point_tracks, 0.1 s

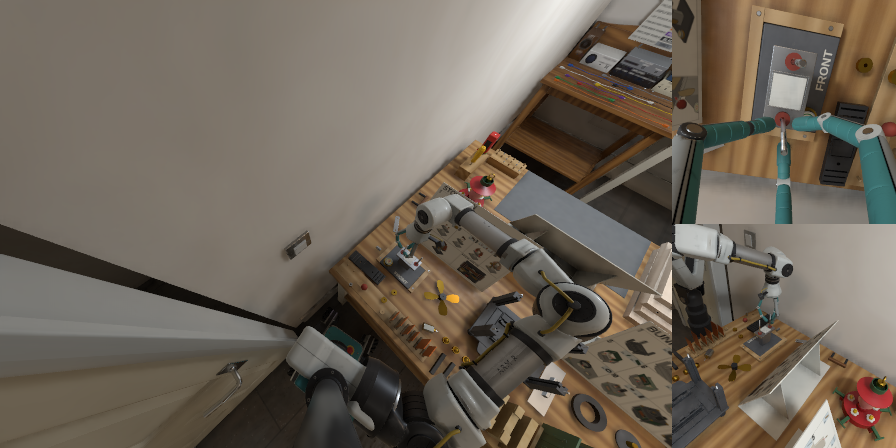R 290 105 940, -2 47 88, -92 33 -20, 21, tips 0 -17 199, 15 9 199, -15 8 199. Base. Camera 1024, 0 -47 -88
0: (413.3, 235.9, 0.834)
1: (408.2, 246.2, 0.944)
2: (399.8, 249.7, 0.936)
3: (0.000, -0.017, 0.199)
4: (0.015, 0.009, 0.199)
5: (-0.015, 0.008, 0.199)
base: (0.000, 0.000, 0.000)

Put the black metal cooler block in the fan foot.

0: (415.6, 231.9, 0.804)
1: (412.4, 242.0, 0.916)
2: (398.8, 247.7, 0.903)
3: (0.000, -0.032, 0.199)
4: (0.027, 0.016, 0.199)
5: (-0.027, 0.016, 0.199)
